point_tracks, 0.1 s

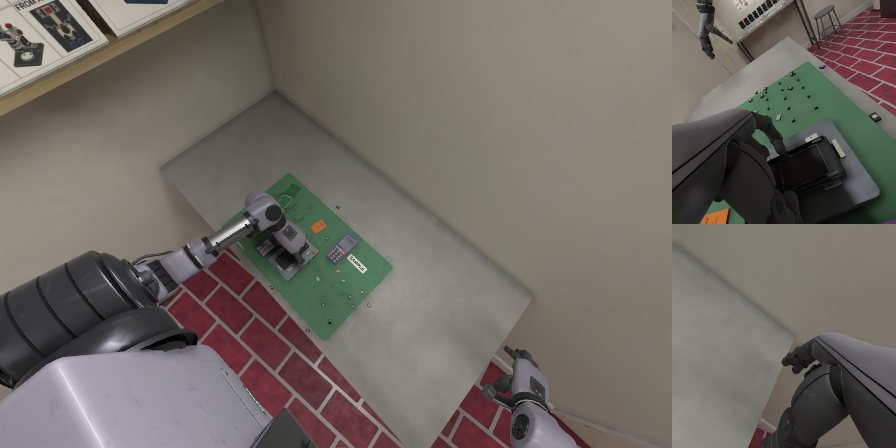R 416 371 667, 0 38 92, 70 -66 27, 96, tips 15 -12 123, 26 105 124, 5 106 125, -16 106 122, -40 102 103. L -145 96 891, -3 42 91, -79 -56 23, 27, tips 15 -18 109, 23 -75 110, 5 -45 63, -12 -43 55, -28 -39 51. Base. Head 45 68. Camera 889, 0 -38 -92
0: (531.3, 376.6, 0.556)
1: (486.2, 388.2, 0.651)
2: (510.5, 351.1, 0.683)
3: (0.015, -0.012, 0.123)
4: (0.026, 0.105, 0.124)
5: (0.005, 0.106, 0.125)
6: (-0.016, 0.106, 0.122)
7: (-0.040, 0.102, 0.103)
10: (287.3, 238.5, 0.782)
11: (286.9, 247.2, 0.896)
12: (297.4, 255.4, 0.885)
13: (0.015, -0.018, 0.109)
14: (0.023, -0.075, 0.110)
15: (0.005, -0.045, 0.063)
16: (-0.012, -0.043, 0.055)
17: (-0.028, -0.039, 0.051)
base: (0.000, 0.000, 0.000)
head: (0.777, 1.181)

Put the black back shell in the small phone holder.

0: (531.3, 376.6, 0.556)
1: (486.2, 388.1, 0.651)
2: (510.5, 351.1, 0.683)
10: (288.6, 238.5, 0.782)
11: (288.7, 249.1, 0.894)
12: (295.9, 254.7, 0.887)
13: (0.016, -0.027, 0.107)
14: (0.023, -0.067, 0.107)
16: (-0.012, -0.042, 0.056)
17: (-0.027, -0.039, 0.051)
